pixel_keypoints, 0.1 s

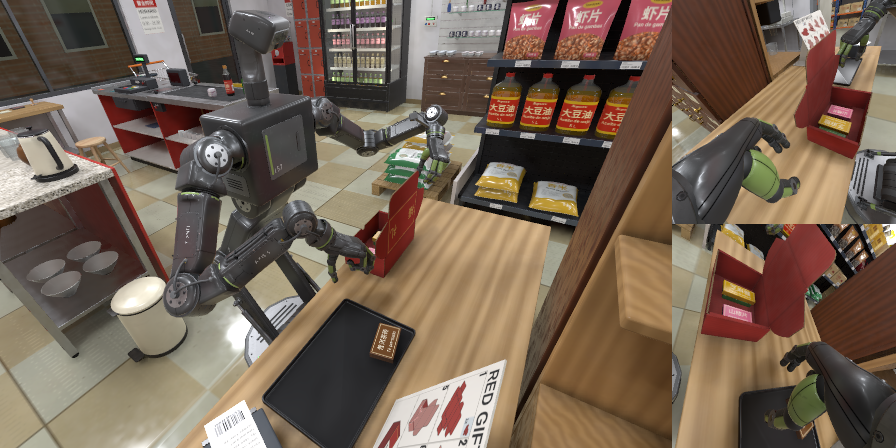R 36 123 807, 11 86 50, 93 -27 26, 68, tips 15 6 124, 24 88 125, 6 88 125, -10 40 66, -21 39 59. L 308 -166 1124, -34 85 41, -30 -51 81, 44, tips 15 -17 124, 23 -76 126, 6 -76 125, -10 -40 66, -22 -39 60. Base. Camera 1477, -7 -83 -56

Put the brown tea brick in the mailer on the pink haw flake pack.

R521530450504596463543588440t500500500i500500500m500501500r500500500l500500500 L602380500581423500590434500t500499500i500500500m500500500r500500500l500500499 B500500500
